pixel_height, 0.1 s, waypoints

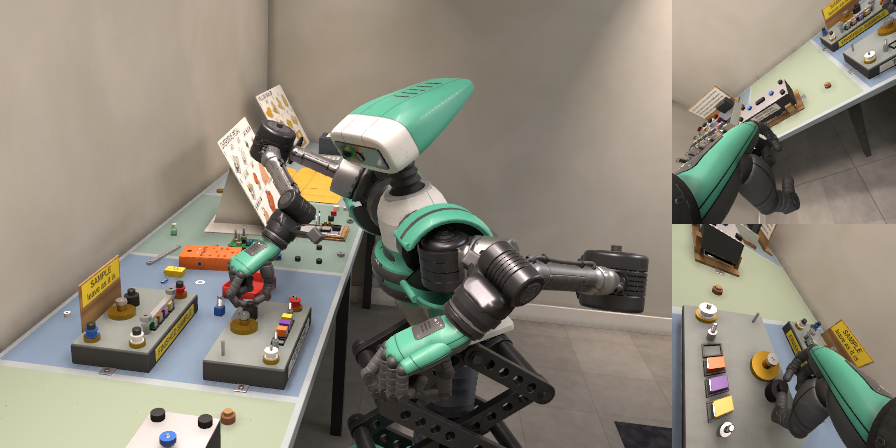R -147 597 1203, -6 100 -4, -81 -7 -58, 8, tips 17 30 107, 18 62 108, 6 45 63, -10 43 56, -22 42 51. L 115 496 737, -1 100 0, 100 1 4, 23, tips 16 -20 107, 17 -73 108, 6 -43 74, -10 -40 66, -22 -39 60. Base. Camera 663, 2 33 95, 100 -5 0

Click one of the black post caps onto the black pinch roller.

R245303073504500495508t500495499i499507500m500499505r500499504l500499503 L405403167500500500499t499500500i500500500m500500499r500500500l500500500 B500500500
